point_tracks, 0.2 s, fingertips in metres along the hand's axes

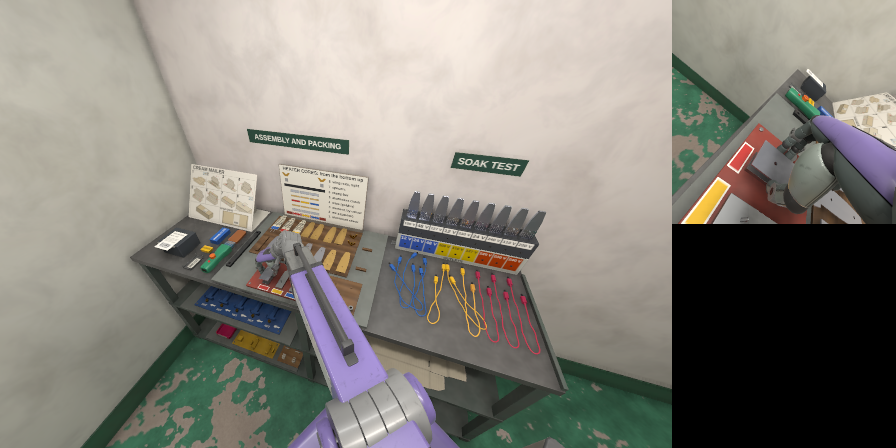R -279 196 961, -3 76 65, -95 -23 22, 37, tips 15 21 122, 23 73 123, 6 73 123, -8 28 64, -17 30 57. Base. Camera 1616, 0 -78 -62
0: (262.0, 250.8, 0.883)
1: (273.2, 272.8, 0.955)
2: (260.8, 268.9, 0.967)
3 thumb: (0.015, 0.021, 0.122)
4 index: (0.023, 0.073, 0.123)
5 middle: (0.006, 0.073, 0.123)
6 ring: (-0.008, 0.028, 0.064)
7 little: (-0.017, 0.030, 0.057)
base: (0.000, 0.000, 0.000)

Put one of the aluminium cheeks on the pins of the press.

0: (262.0, 251.4, 0.885)
1: (271.5, 272.8, 0.958)
2: (262.4, 270.0, 0.968)
3 thumb: (0.015, 0.031, 0.120)
4 index: (0.023, 0.068, 0.123)
5 middle: (0.006, 0.068, 0.121)
6 ring: (-0.008, 0.029, 0.064)
7 little: (-0.016, 0.030, 0.058)
